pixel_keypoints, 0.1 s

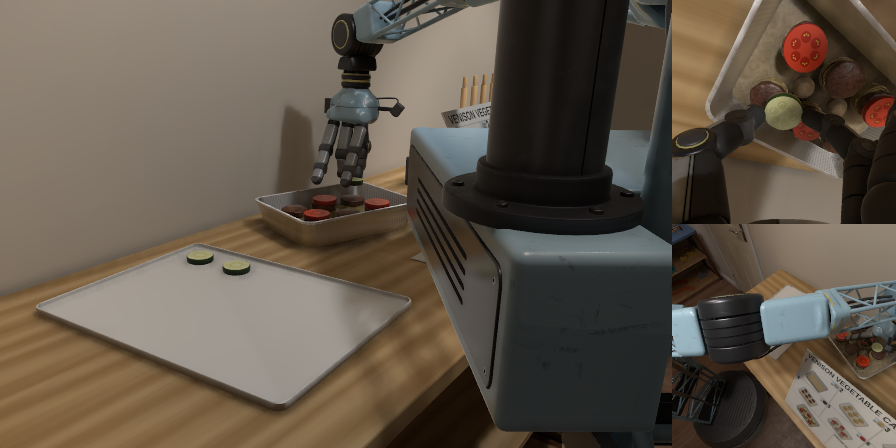R 33 -108 1308, -4 96 26, -37 23 -90, 39, tips 0 -33 176, 30 116 164, 0 30 178, -30 115 165. Camera 398, 2 -95 -31

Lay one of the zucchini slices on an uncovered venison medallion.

R519339513519420509514426519t500502499i500502499m500496499r500503497
